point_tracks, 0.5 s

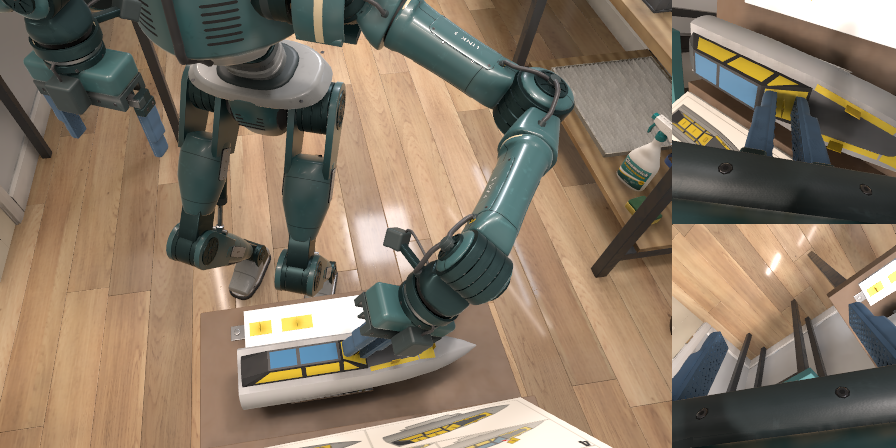R -280 -113 648, 1 58 82, 96 23 -17, 110. L 30 160 659, -55 55 63, 82 22 53, 15. Base. Camera 743, -1 -58 -82
0: (75.5, 55.3, 0.550)
1: (71.8, 125.0, 0.659)
2: (161.6, 145.1, 0.636)
10: (417.8, 304.3, 0.584)
11: (368.4, 347.0, 0.669)
12: (346.9, 344.6, 0.650)
base: (0.000, 0.000, 0.000)

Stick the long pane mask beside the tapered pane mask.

0: (75.2, 55.6, 0.549)
1: (71.6, 125.2, 0.659)
2: (161.4, 145.3, 0.636)
10: (378.3, 262.3, 0.571)
11: (348.0, 311.3, 0.664)
12: (323.6, 310.0, 0.650)
